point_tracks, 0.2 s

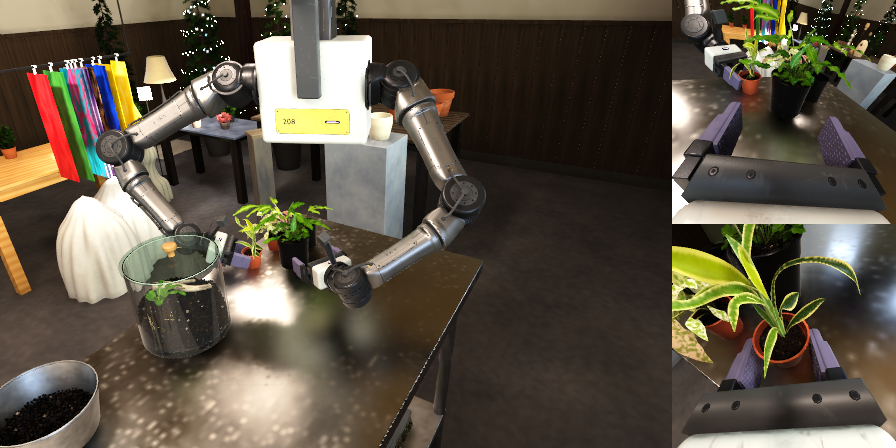R -257 92 1292, 93 29 21, 5 47 -88, 56. L -55 90 1141, -53 -30 79, 84 -27 47, 94. Base. Camera 711, -2 -88 -47
0: (205.1, 243.2, 1.267)
1: (248.0, 248.1, 1.325)
2: (244.6, 262.0, 1.258)
10: (339.0, 276.7, 1.046)
11: (332.5, 251.6, 1.168)
12: (294.0, 265.3, 1.114)
base: (0.000, 0.000, 0.000)

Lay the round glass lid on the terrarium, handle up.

0: (205.1, 243.1, 1.267)
1: (247.9, 248.2, 1.324)
2: (244.7, 261.6, 1.259)
10: (339.1, 276.8, 1.046)
11: (332.6, 251.6, 1.168)
12: (294.0, 265.3, 1.115)
